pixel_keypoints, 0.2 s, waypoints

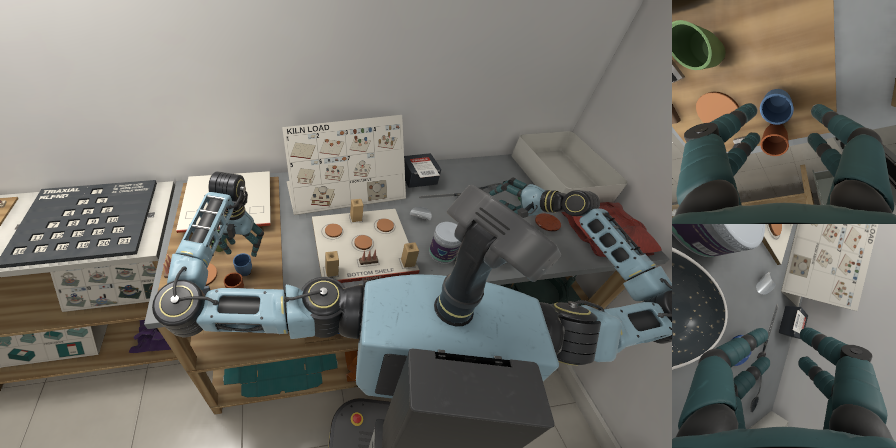R 491 -78 1113, -59 -12 80, -32 -87 -37, 32, tips 18 -24 131, 19 24 131, -19 25 131, -19 -24 131. L -263 64 1044, -1 70 72, 99 8 -6, 56, tips 19 36 131, 19 -36 131, -19 -36 131, -19 36 131. Base. Camera 918, 2 -70 -72

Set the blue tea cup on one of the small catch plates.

R701464500662469499659450502i500500500m500501500r500500500 L395489499417537499388532498t500500500i500499500m500500500r500500500 B500500500
